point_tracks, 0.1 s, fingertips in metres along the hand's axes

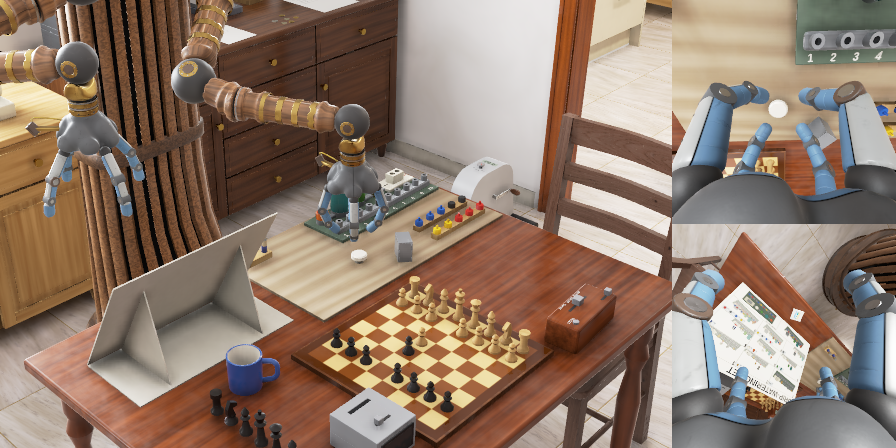R -503 -69 2060, 1 87 50, 70 -36 62, 195, tips 0 -110 179, 109 0 179, 0 109 179, -109 0 179. L 43 5 2417, 2 85 52, -2 -52 85, 64, tips 0 42 179, 42 0 179, 0 -41 179, -41 0 179. Base. Camera 2042, -1 -87 -49
0: (87.1, 137.6, 2.001)
1: (49.5, 207.9, 1.993)
2: (136.9, 173.0, 2.127)
3 thumb: (0.000, -0.110, 0.179)
4 index: (0.109, 0.000, 0.179)
5 middle: (0.000, 0.109, 0.179)
6 ring: (-0.109, 0.000, 0.179)
10: (351.9, 182.3, 2.354)
11: (351.9, 216.2, 2.453)
12: (353.1, 234.1, 2.381)
13 thumb: (0.000, 0.042, 0.179)
14 index: (0.042, 0.000, 0.179)
15 middle: (0.000, -0.041, 0.179)
16 ring: (-0.041, 0.000, 0.179)
base: (0.000, 0.000, 0.000)

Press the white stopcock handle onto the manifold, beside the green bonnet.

0: (87.2, 137.6, 2.001)
1: (49.5, 207.8, 1.993)
2: (136.9, 173.0, 2.127)
10: (357.5, 196.0, 2.351)
11: (356.8, 230.6, 2.447)
12: (358.3, 248.1, 2.374)
13 thumb: (0.000, 0.041, 0.179)
15 middle: (0.000, -0.042, 0.179)
16 ring: (-0.042, 0.000, 0.179)
